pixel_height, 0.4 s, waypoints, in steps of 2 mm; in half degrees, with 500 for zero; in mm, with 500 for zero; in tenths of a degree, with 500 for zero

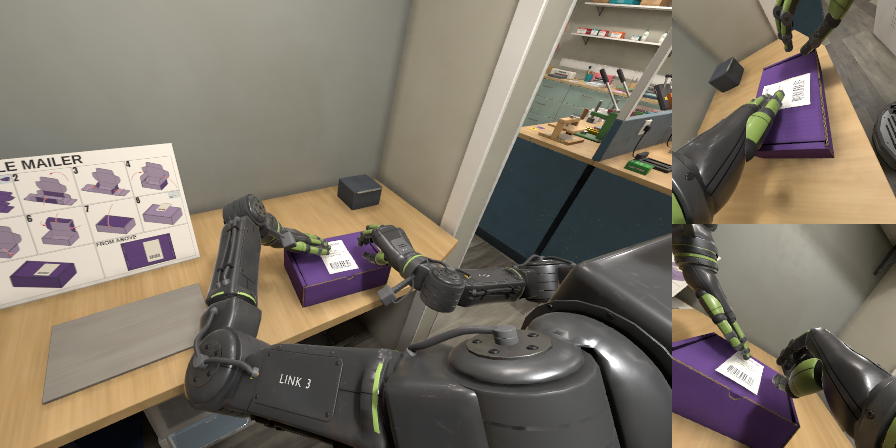R 114 467 571, -35 71 61, -33 -71 62, 14, tips 15 32 125, 21 61 125, 4 61 126, -13 62 122, -27 64 109. L -41 538 553, 10 99 -8, -67 1 -75, 30, tips 55 -104 74, 27 -143 97, 5 -155 99, -18 -146 96, -39 -123 85. Base. Camera 1454, 6 58 82, 100 -10 0

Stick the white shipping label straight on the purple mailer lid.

R366243491473483490501t500500500m500500499r500499500l500499500 L296274453494500503485t500500500i500500500m495511511r500507508l500500500 B500500500
